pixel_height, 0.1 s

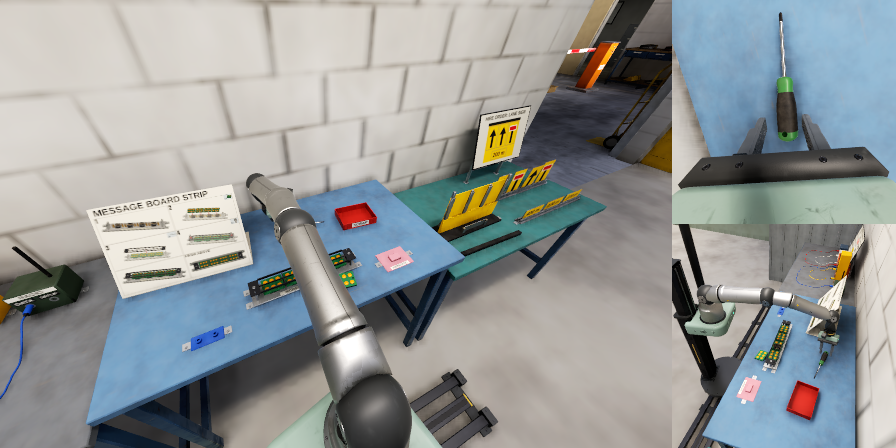R -221 664 788, 26 94 22, 22 17 -96, 50. Base. Camera 712, 0 66 75, 100 0 0

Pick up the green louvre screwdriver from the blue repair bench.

R284223028501500500500 B500500500
